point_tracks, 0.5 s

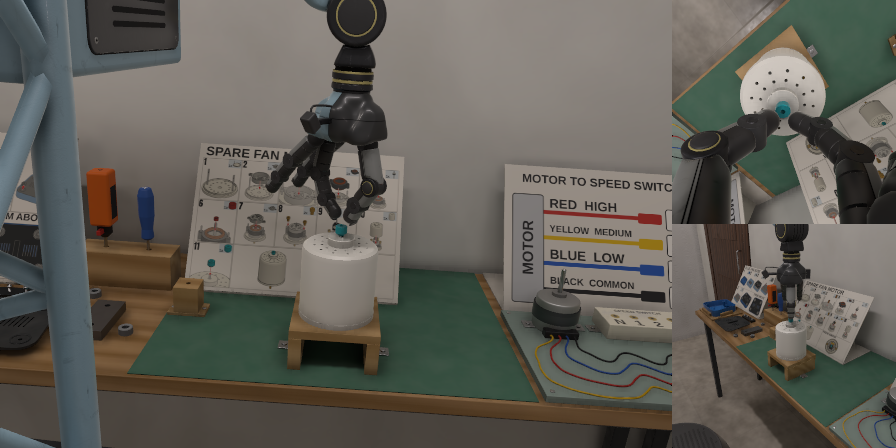R 11 -25 890, -7 95 31, -76 -25 60, 8, tips 0 -17 176, 30 124 157, 0 15 178, -30 124 157. Base. Camera 1285, 6 -95 -32
0: (347.8, 128.3, 0.853)
1: (349.1, 208.6, 0.882)
2: (335.0, 204.3, 0.899)
3: (0.000, -0.017, 0.176)
4: (0.030, 0.124, 0.157)
5: (0.000, 0.015, 0.178)
6: (-0.030, 0.124, 0.157)
base: (0.000, 0.000, 0.000)

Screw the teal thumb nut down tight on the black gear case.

0: (348.6, 128.5, 0.853)
1: (343.3, 209.3, 0.877)
2: (342.1, 204.0, 0.904)
